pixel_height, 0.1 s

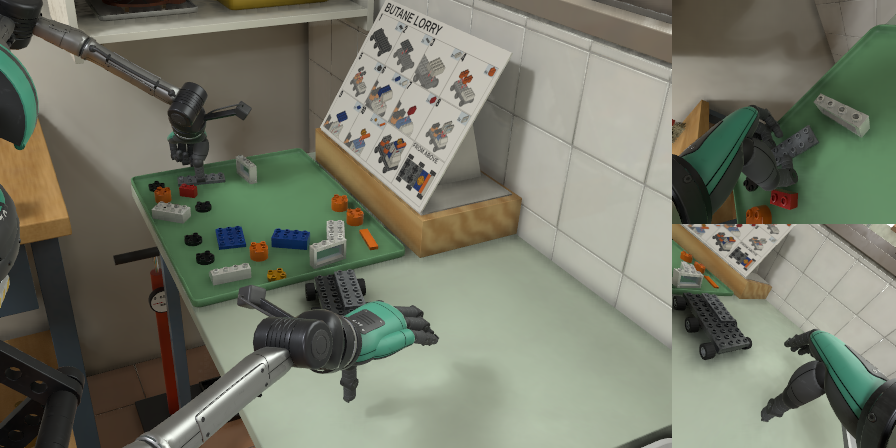R 64 610 726, 21 92 32, 68 -38 63, 96, tips 15 -12 123, 21 106 124, 4 106 125, -13 107 122, -28 104 102. L -273 658 1356, 0 100 0, 23 0 -97, 18, tips 17 -24 106, 17 -70 108, 6 -43 74, -10 -40 66, -22 -39 60. Base. Camera 674, 1 49 87, 100 -1 0

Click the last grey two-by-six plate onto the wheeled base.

R379359065r500500500 L200178010500500500501t500500500m500500500r500500499l500500500
